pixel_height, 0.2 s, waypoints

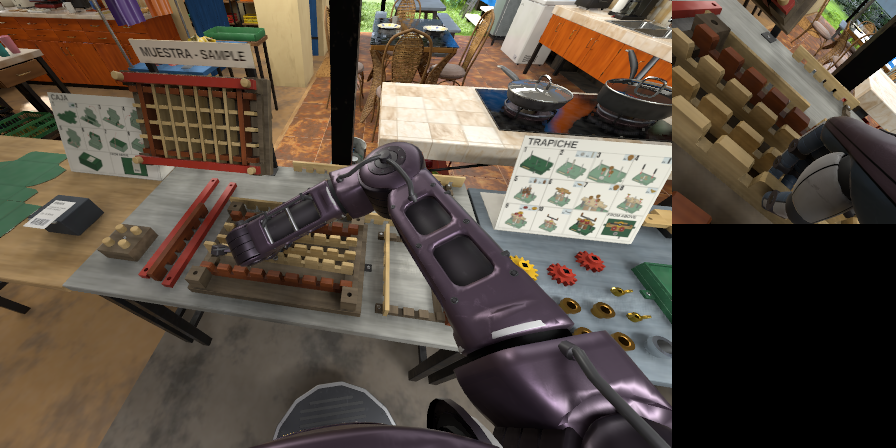R -153 511 332, -3 100 -1, 15 1 99, 6, tips 13 30 105, 20 48 106, 5 49 105, -8 35 48, -18 35 44. Base. Camera 609, 0 76 64, 100 0 0

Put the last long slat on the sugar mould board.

R276254093500500501494t501509497i499494498m500497499r500499501l500500500
